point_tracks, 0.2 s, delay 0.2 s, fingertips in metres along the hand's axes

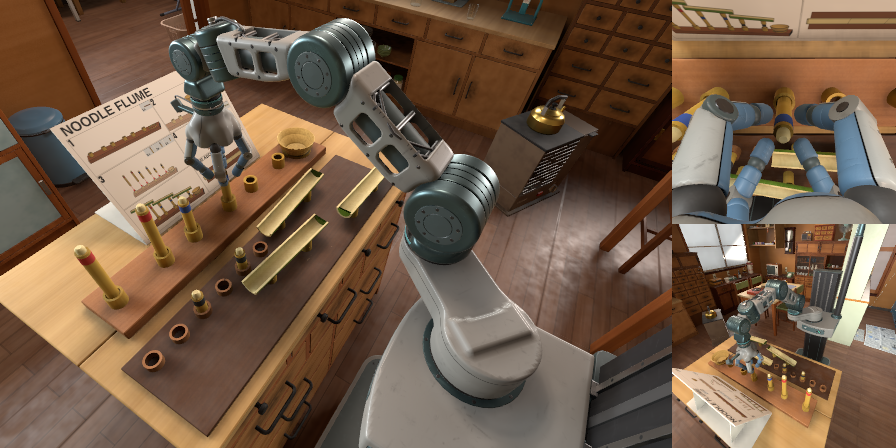R -263 -122 827, -6 68 73, 97 -14 21, 40, tips 0 -30 157, 29 0 157, 0 29 157, -30 0 157. Base. Camera 694, 6 -67 -74
0: (211.6, 124.7, 0.739)
1: (208.1, 171.7, 0.821)
2: (234.9, 168.9, 0.833)
3 thumb: (0.000, -0.030, 0.157)
4 index: (0.029, 0.000, 0.157)
5 middle: (0.000, 0.029, 0.157)
6 ring: (-0.030, 0.000, 0.157)
base: (0.000, 0.000, 0.000)

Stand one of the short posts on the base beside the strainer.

0: (202.4, 126.1, 0.676)
1: (198.6, 176.4, 0.757)
2: (227.8, 173.1, 0.772)
5 middle: (0.000, 0.030, 0.157)
6 ring: (-0.030, 0.000, 0.158)
